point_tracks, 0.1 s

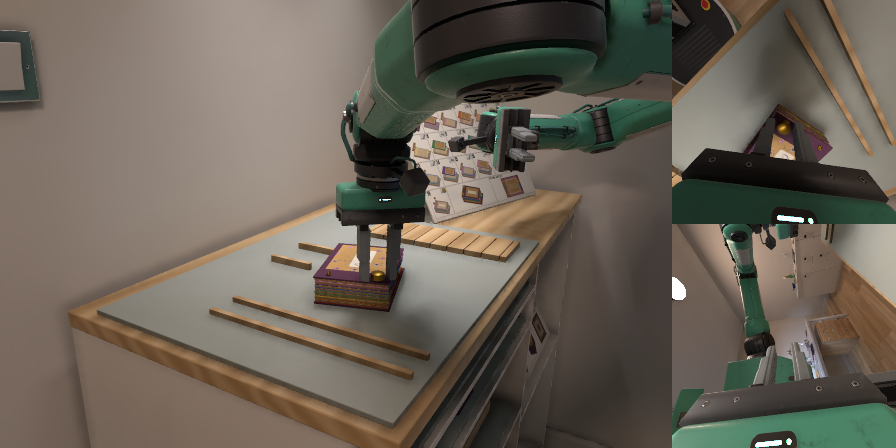R 314 -125 866, -4 29 -96, 0 96 29, 22. L 58 64 727, -1 96 29, -98 5 -18, 27. Base. Camera 335, 0 -96 -29
0: (506.4, 136.8, 0.981)
1: (527.9, 133.8, 0.860)
2: (525.2, 159.2, 0.872)
10: (379.5, 184.2, 0.693)
11: (360.2, 270.5, 0.723)
12: (393.2, 268.4, 0.731)
base: (0.000, 0.000, 0.000)

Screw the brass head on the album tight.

0: (506.4, 136.9, 0.981)
1: (527.8, 133.8, 0.860)
2: (525.1, 159.2, 0.872)
10: (378.9, 184.3, 0.693)
11: (363.5, 273.4, 0.713)
12: (389.1, 265.9, 0.741)
